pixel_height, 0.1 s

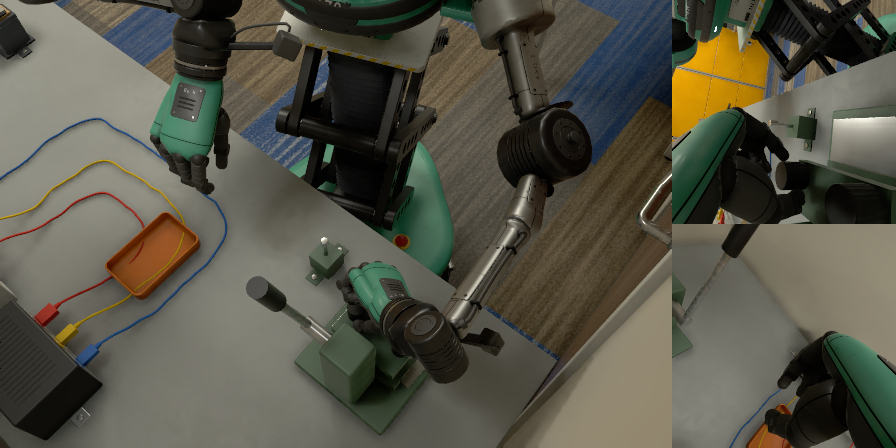R -183 676 458, 0 100 0, -35 0 -94, 13, tips 15 27 124, 15 66 125, 6 43 75, -10 40 67, -21 39 60. L -2 853 343, -48 87 6, 5 9 -99, 19, tips 15 -23 124, 15 -71 125, 6 -43 74, -10 -40 66, -22 -40 59. Base. Camera 958, -4 87 49, 100 4 0

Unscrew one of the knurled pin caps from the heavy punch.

R213172283500500500501t500500500i500500500m500500500l500500500 L358306106500498500495t500496500i500504500m500500500r500500500l500500499 B500500500
